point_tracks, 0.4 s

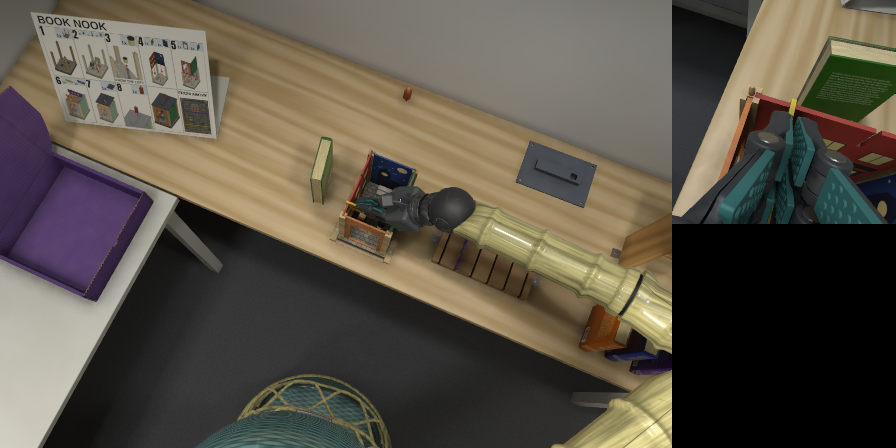R 74 -35 1188, -63 -4 78, 39 -88 27, 3. Base. Camera 1332, 0 -29 -96
0: (408.0, 208.0, 1.094)
1: (366.3, 211.4, 1.185)
2: (370.2, 202.5, 1.191)
base: (0.000, 0.000, 0.000)

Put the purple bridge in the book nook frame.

0: (408.2, 207.9, 1.094)
1: (365.5, 213.9, 1.183)
2: (371.5, 200.1, 1.193)
